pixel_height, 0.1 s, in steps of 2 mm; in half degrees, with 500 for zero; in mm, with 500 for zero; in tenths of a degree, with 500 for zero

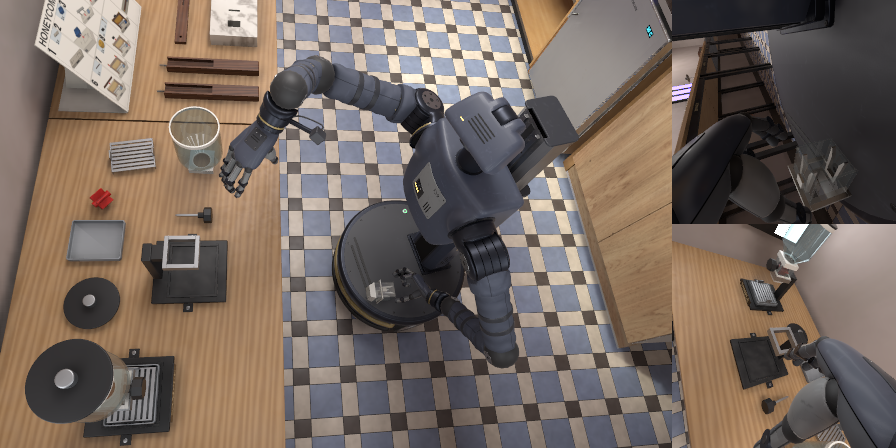R -43 943 518, 0 100 0, -68 0 -74, 96, tips 15 -12 123, 21 106 124, 4 106 125, -13 107 122, -28 104 102. L 479 1673 485, -82 57 -2, 0 -4 -100, 84, tips 15 3 125, 24 -97 125, 6 -97 125, -10 -40 66, -21 -39 60. Base. Camera 2020, 13 91 40, 99 -15 0

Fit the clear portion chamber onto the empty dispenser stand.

R254175538 L393288163503498501499t500500500i500500500m500500500r501500500l500500500 B500500500
